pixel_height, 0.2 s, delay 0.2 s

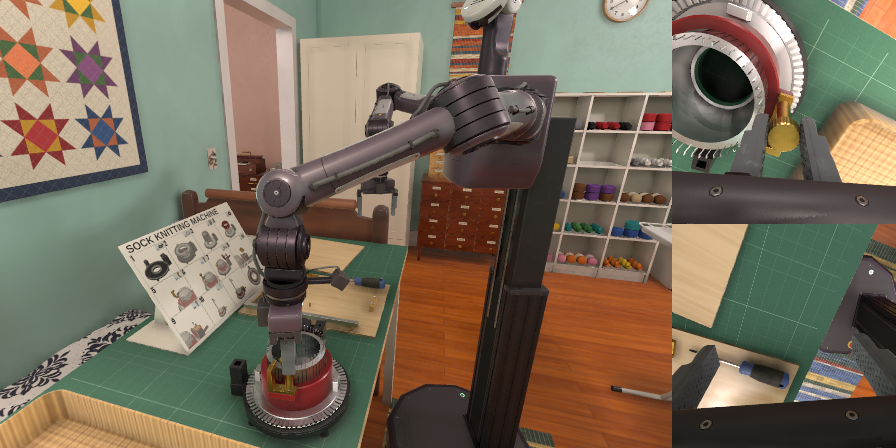R 145 343 1161, 0 100 0, 99 0 13, 110. L -77 399 473, 0 100 0, 8 0 -100, 25. Base. Camera 560, 0 32 95, 100 0 0

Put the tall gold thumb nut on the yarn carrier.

R375212217 L288358161501607500475 B500500500
